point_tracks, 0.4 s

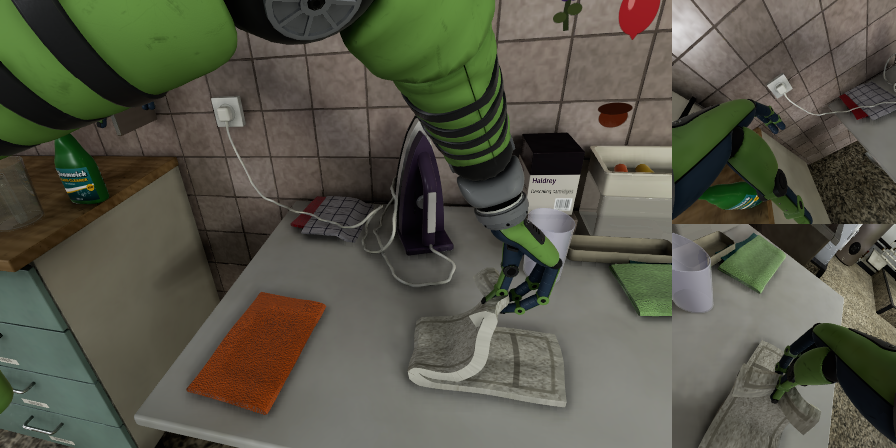R 250 116 618, -14 83 54, 95 27 -17, 5, tips 15 25 147, 24 44 144, 6 45 143. L -433 -231 841, 10 86 49, -26 50 -82, 118, tips 15 27 141, 23 -110 144, 6 -110 144. Camera 1290, -10 -86 -49
0: (531.8, 235.3, 0.553)
1: (491.8, 297.1, 0.620)
2: (508.2, 302.0, 0.616)
3: (0.015, 0.025, 0.147)
4: (0.024, 0.044, 0.144)
5: (0.006, 0.045, 0.143)
10: (103.1, 48.7, 0.782)
11: (100.3, 121.1, 0.785)
12: (146.6, 102.6, 0.898)
13: (0.015, 0.027, 0.141)
14: (0.023, -0.110, 0.144)
15: (0.006, -0.110, 0.144)

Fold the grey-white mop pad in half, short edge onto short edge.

0: (577.2, 278.6, 0.565)
1: (533.3, 334.1, 0.633)
2: (546.5, 338.3, 0.630)
3: (0.016, 0.038, 0.146)
4: (0.021, 0.037, 0.140)
5: (0.005, 0.042, 0.142)
10: (102.9, 48.6, 0.782)
11: (100.2, 121.0, 0.785)
12: (146.5, 102.5, 0.898)
